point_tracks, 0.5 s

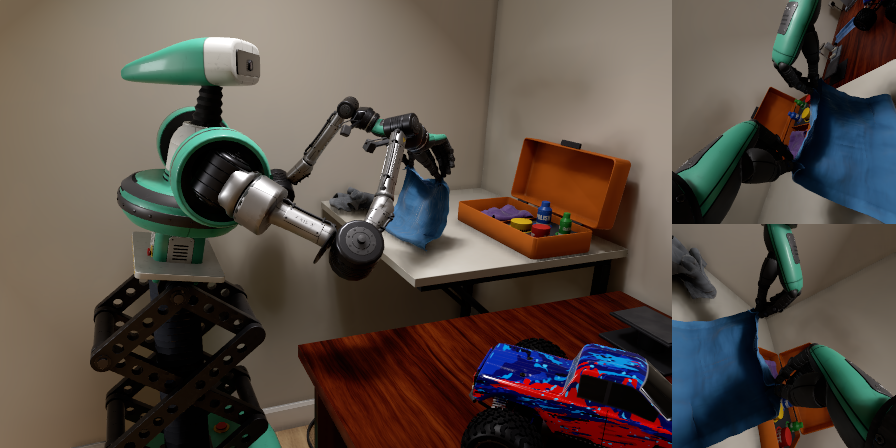R 255 -125 1408, 48 76 43, 28 -60 75, 0, tips 16 44 125, 21 58 126, 3 50 127, -13 47 122, -27 49 110. L 199 -173 1553, 43 80 42, -83 17 53, 0, tips 15 -44 125, 21 -56 126, 4 -48 126, -13 -47 121, -28 -49 109. Base. Camera 498, 1 -95 -31
0: (416.5, 133.2, 1.357)
1: (436.0, 175.2, 1.400)
2: (437.1, 171.0, 1.415)
3: (0.016, 0.044, 0.125)
4: (0.021, 0.058, 0.126)
5: (0.003, 0.050, 0.127)
6: (-0.013, 0.047, 0.122)
7: (-0.027, 0.049, 0.110)
10: (389.9, 122.6, 1.502)
11: (403.8, 161.2, 1.558)
12: (410.3, 159.6, 1.547)
13: (0.015, -0.044, 0.125)
14: (0.021, -0.056, 0.126)
15: (0.004, -0.048, 0.126)
16: (-0.013, -0.047, 0.121)
17: (-0.028, -0.049, 0.109)
base: (0.000, 0.000, 0.000)

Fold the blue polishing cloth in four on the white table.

0: (435.4, 151.3, 1.388)
1: (452.4, 192.8, 1.432)
2: (453.5, 188.6, 1.447)
3: (0.016, 0.055, 0.121)
4: (0.021, 0.052, 0.124)
5: (0.004, 0.044, 0.124)
7: (-0.027, 0.049, 0.109)
10: (407.8, 139.2, 1.534)
11: (418.9, 177.5, 1.589)
12: (425.6, 176.2, 1.578)
13: (0.016, -0.055, 0.121)
14: (0.020, -0.048, 0.124)
15: (0.004, -0.044, 0.124)
16: (-0.013, -0.047, 0.122)
